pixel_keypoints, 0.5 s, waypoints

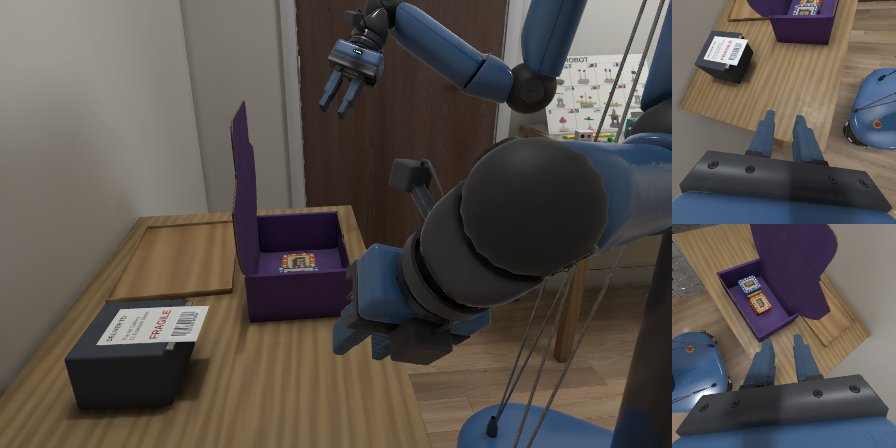R -4 -220 924, -44 89 -14, -89 -41 20, 28. L 24 103 444, -37 51 78, 93 21 31, 28. Base. Camera 1211, -3 -92 -38

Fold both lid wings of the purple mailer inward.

R496246489485341514466324471 L516483624494615567465561630 B500500500
